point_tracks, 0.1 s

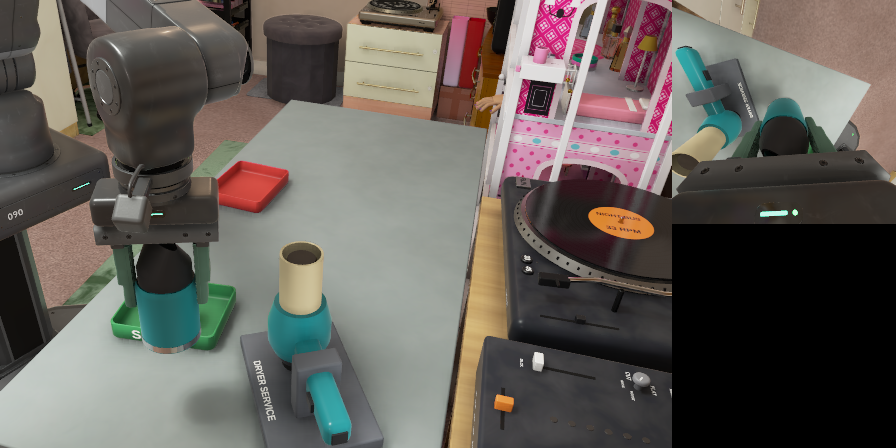R -173 69 618, -6 85 52, -99 3 -16, 59. Camera 1356, 5 -85 -52
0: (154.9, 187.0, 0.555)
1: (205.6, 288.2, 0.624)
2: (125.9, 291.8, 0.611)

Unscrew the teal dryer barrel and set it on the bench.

0: (157.8, 229.9, 0.579)
1: (203.2, 323.0, 0.647)
2: (132.6, 326.9, 0.636)
